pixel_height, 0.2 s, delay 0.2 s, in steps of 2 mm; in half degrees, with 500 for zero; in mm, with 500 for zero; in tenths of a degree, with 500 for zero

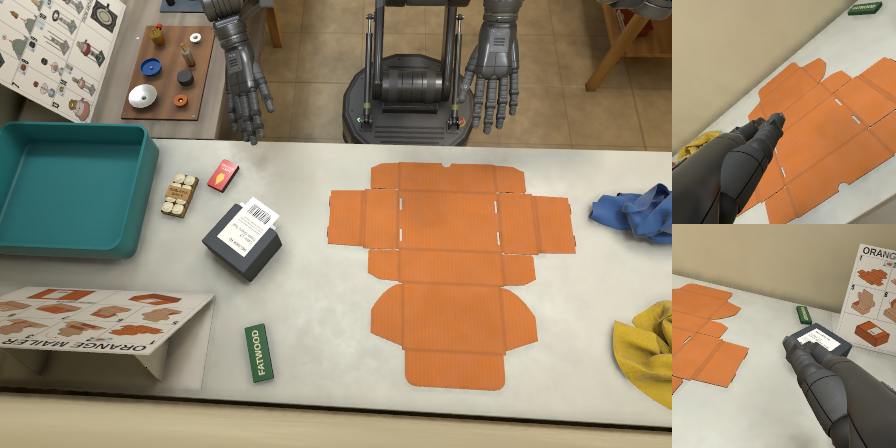R -167 792 601, 44 89 -10, -15 -3 -99, 29, tips 56 104 74, 27 143 97, 5 153 102, -17 141 102, -40 122 86. L 250 754 592, 0 100 0, 6 0 100, 30, tips 55 -104 74, 27 -144 96, 5 -153 102, -17 -145 97, -40 -123 85. Base. Camera 1709, -4 93 38, 100 4 0

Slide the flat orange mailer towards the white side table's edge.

R305143437502478508501t500500500i500500500m500500500r500503496l500500500 L475090477500500500501t500500500i500501500m500500500r500500500l500500500 B500500500
